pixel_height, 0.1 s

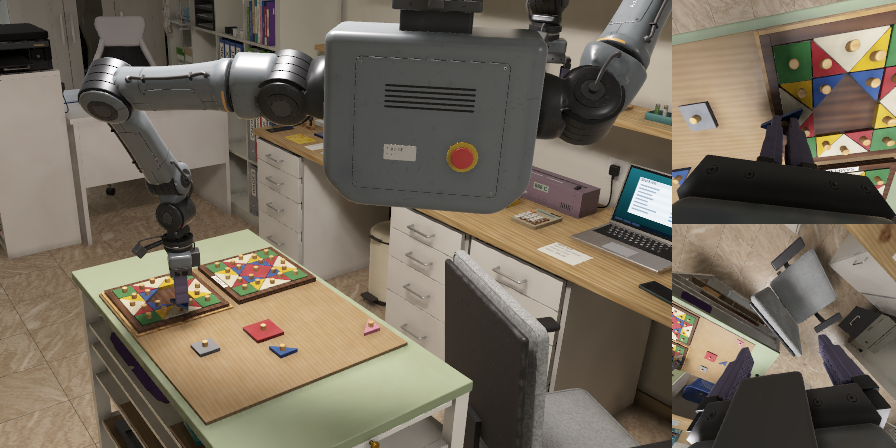R 459 335 1579, 0 100 0, 99 0 -17, 94. L -341 797 1446, 0 100 0, -28 0 96, 11. Base. Camera 866, 1 39 92, 100 -2 0

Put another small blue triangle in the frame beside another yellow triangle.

L177286070500482501489
